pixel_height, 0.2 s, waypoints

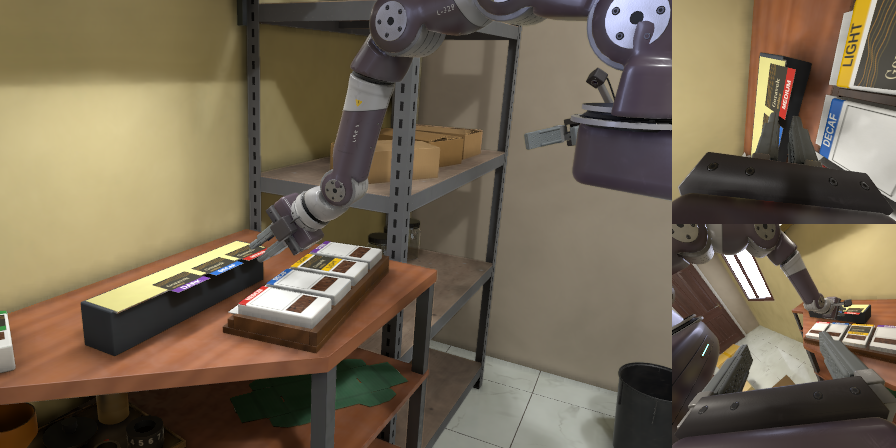R 369 111 946, -90 14 -42, -38 21 90, 94. L -129 338 997, -66 64 38, 56 76 -31, 18. Camera 439, 1 28 96, 100 -3 0

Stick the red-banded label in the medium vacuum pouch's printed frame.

R553137328500501500500 L250256081500499499500
